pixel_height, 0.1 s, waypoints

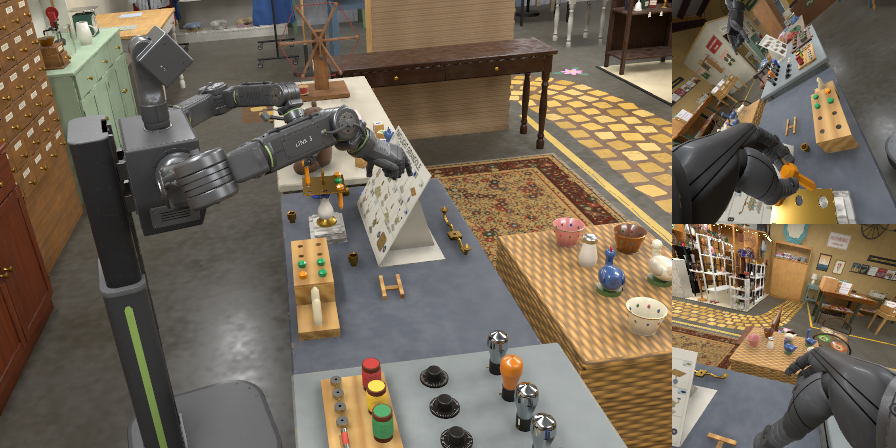R 80 563 1314, 5 87 48, 99 0 -10, 53, tips 12 -5 104, 12 84 105, 5 37 62, -8 34 55, -18 33 50. L -136 694 1742, 0 100 -1, -58 1 81, 15, tips 12 -27 104, 20 -53 105, 4 -54 105, -8 -36 47, -18 -35 43. Base. Camera 961, -3 46 89, 100 7 0

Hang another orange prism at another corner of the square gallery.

R389172399501500500501t499499500i499499500m500500499l500501499 L305161257501500500486t501487496i499507498m501506498r500501501l500500500 B500500500
